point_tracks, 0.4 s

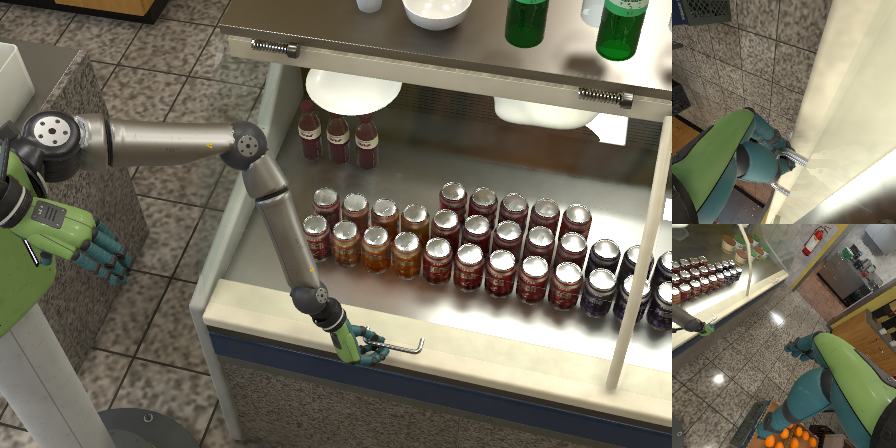R -354 51 1324, 6 62 78, 99 4 -11, 96, tips 15 -12 123, 21 106 124, 4 106 125, -13 107 122, -28 104 102. L 90 257 2005, 85 6 52, 16 -98 -13, 0, tips 15 -39 125, 21 -51 126, 4 -51 126, -13 -54 122, -27 -53 110. Camera 2437, -6 -62 -78
0: (60.8, 205.3, 1.231)
1: (45.5, 257.4, 1.330)
2: (124.7, 261.4, 1.318)
3: (0.015, -0.012, 0.123)
4: (0.021, 0.106, 0.124)
5: (0.004, 0.106, 0.125)
6: (-0.013, 0.107, 0.122)
7: (-0.028, 0.104, 0.102)
10: (329.3, 343.0, 1.942)
11: (378.0, 338.4, 2.003)
12: (376.5, 347.3, 2.006)
13: (0.015, -0.039, 0.125)
14: (0.021, -0.051, 0.126)
15: (0.004, -0.051, 0.126)
16: (-0.013, -0.054, 0.122)
17: (-0.027, -0.053, 0.110)

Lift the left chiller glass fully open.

10: (329.4, 343.0, 1.942)
11: (378.1, 338.3, 2.003)
12: (376.6, 347.3, 2.006)
13: (0.021, -0.078, 0.101)
14: (0.018, -0.026, 0.113)
15: (0.005, -0.039, 0.119)
16: (-0.012, -0.046, 0.119)
17: (-0.027, -0.049, 0.110)
